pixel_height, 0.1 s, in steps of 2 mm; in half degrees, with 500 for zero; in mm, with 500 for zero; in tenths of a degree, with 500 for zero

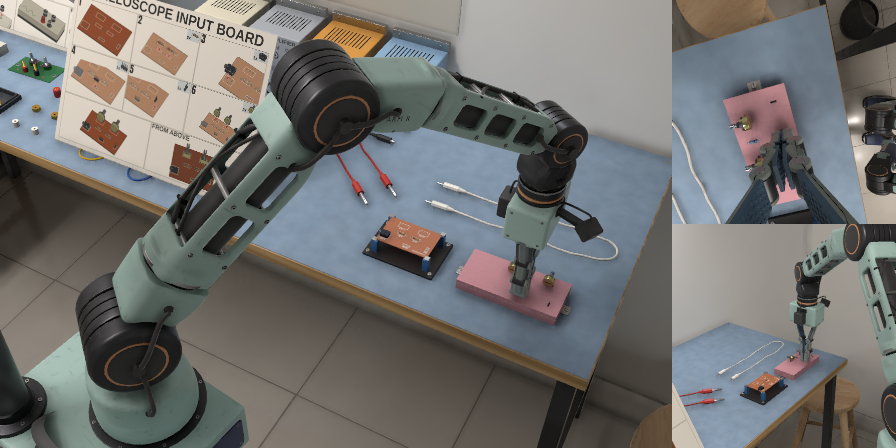R 272 928 840, 1 100 0, -49 0 -87, 0. Base. Camera 1752, 0 69 72, 100 1 0

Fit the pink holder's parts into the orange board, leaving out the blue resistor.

R519277417500500500500 B500500500
